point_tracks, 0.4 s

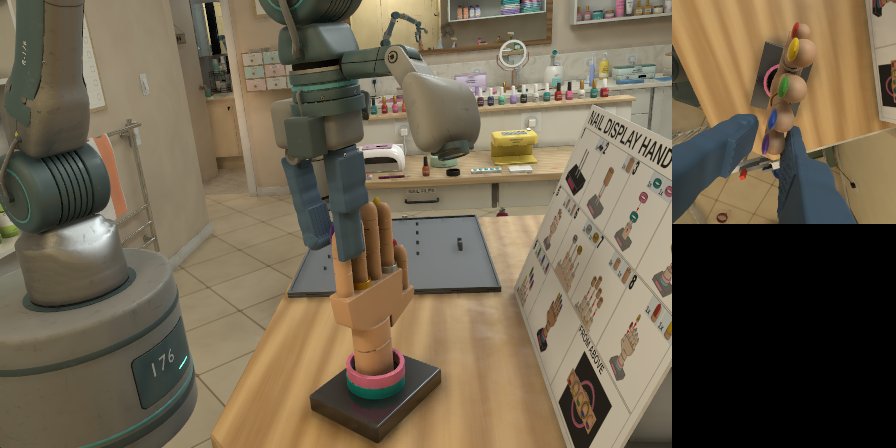R 11 21 550, 13 94 30, 74 11 -67, 25. Camera 1291, -10 -94 -33
0: (329.7, 125.3, 0.514)
1: (329.1, 240.8, 0.566)
2: (362.8, 246.9, 0.535)

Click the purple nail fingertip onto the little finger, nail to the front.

0: (319.7, 82.1, 0.506)
1: (320.1, 203.4, 0.557)
2: (353.8, 207.4, 0.526)
